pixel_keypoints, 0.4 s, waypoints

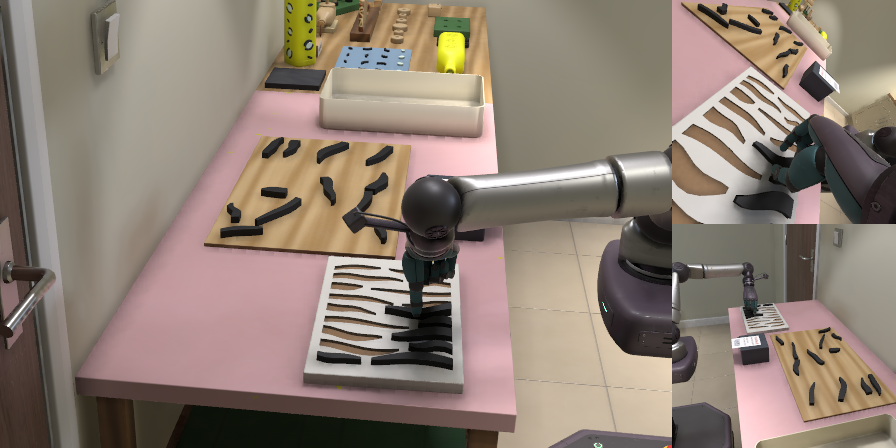R 119 113 1479, 0 90 44, 12 -44 89, 12, tips 15 28 124, 15 67 126, 6 44 65, -10 42 58, -22 41 52. Base. Camera 774, 2 -91 -42

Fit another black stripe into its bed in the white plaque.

R587496505589614502576597503t500497500i500502500m500500506r500499506l500499504
